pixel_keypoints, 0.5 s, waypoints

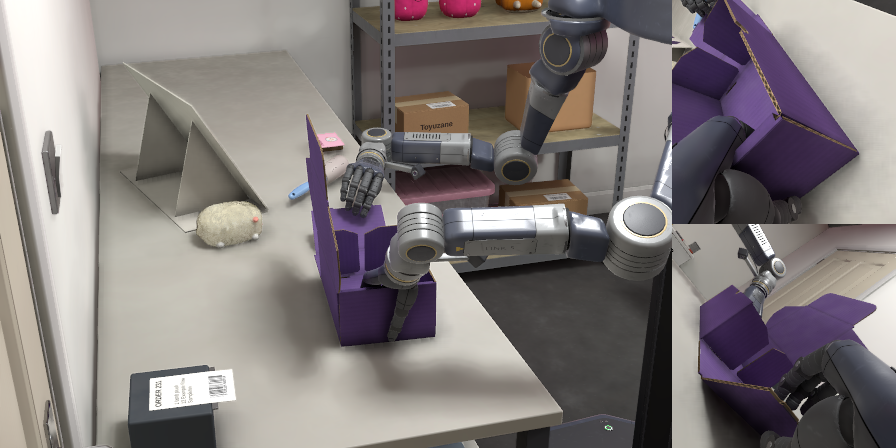R 49 -20 1838, -31 88 -35, 9 -34 -94, 27, tips 15 26 124, 21 68 126, 4 69 126, -12 69 122, -27 71 109. L 91 170 1485, -13 94 32, 15 34 -93, 6, tips 14 -37 124, 21 -58 124, 4 -58 125, -13 -57 122, -28 -66 109. Base. Camera 792, -3 -91 -41

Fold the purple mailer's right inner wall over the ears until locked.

R541406500522488497525479503t500505500i500494500m500494500r500495500l500495500 L566557501556664503554655499t501495499i500501500m500502500r500501500l500500500 B500500500
